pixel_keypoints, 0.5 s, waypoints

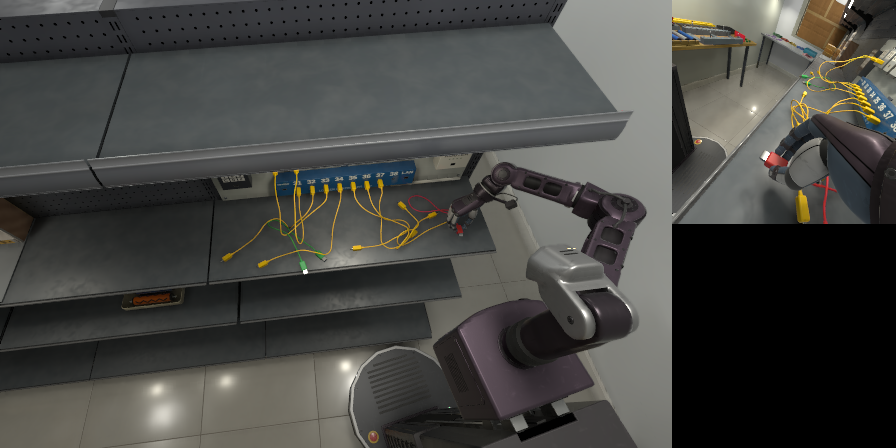R 380 10 1024, 4 73 69, -99 12 -7, 14, tips 13 26 104, 18 52 105, 4 52 106, -11 47 102, -23 48 92. Base. Camera 2001, -1 -50 -87

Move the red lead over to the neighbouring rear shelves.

R667429429647478439640473442t500512497i500493498m500494498r500500500l500501500
